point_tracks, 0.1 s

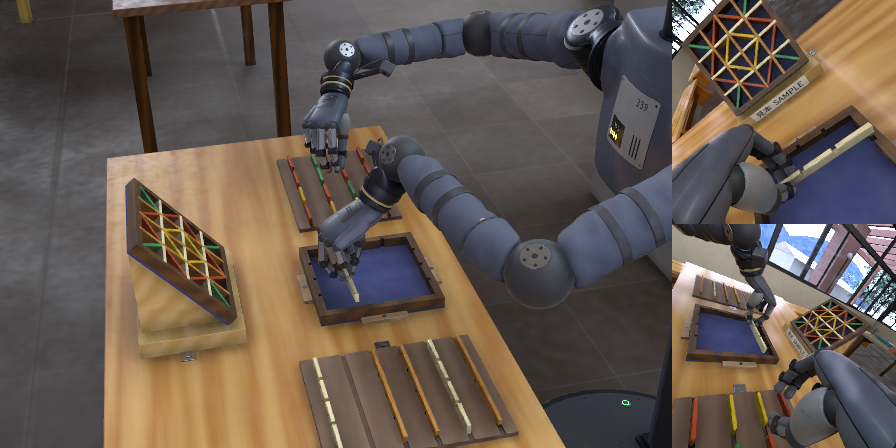R 2 -115 1773, 10 97 21, -42 23 -88, 23, tips 15 28 124, 24 66 125, 6 67 125, -10 40 66, -22 39 59. L 14 75 1553, 8 84 53, 97 -19 17, 2, tips 14 -37 124, 23 -55 125, 6 -54 126, -10 -43 57, -22 -42 53. Base. Camera 929, -3 -85 -53
0: (329.5, 100.3, 1.748)
1: (340.5, 161.1, 1.792)
2: (331.1, 165.1, 1.753)
3: (0.015, 0.028, 0.124)
4: (0.024, 0.066, 0.125)
5: (0.006, 0.067, 0.125)
6: (-0.010, 0.040, 0.066)
7: (-0.022, 0.039, 0.059)
10: (338.0, 206.7, 1.489)
11: (349.5, 266.3, 1.555)
12: (336.9, 268.9, 1.551)
13: (0.014, -0.037, 0.124)
14: (0.023, -0.055, 0.125)
15: (0.006, -0.054, 0.126)
16: (-0.010, -0.043, 0.057)
17: (-0.022, -0.042, 0.053)
base: (0.000, 0.000, 0.000)

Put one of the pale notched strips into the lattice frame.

0: (329.5, 100.4, 1.748)
1: (340.6, 161.1, 1.792)
2: (331.1, 165.1, 1.753)
7: (-0.021, 0.039, 0.060)
10: (339.0, 206.6, 1.490)
11: (348.8, 266.7, 1.555)
12: (337.3, 268.9, 1.552)
13: (0.015, -0.045, 0.122)
14: (0.023, -0.052, 0.124)
15: (0.006, -0.049, 0.123)
17: (-0.022, -0.041, 0.053)
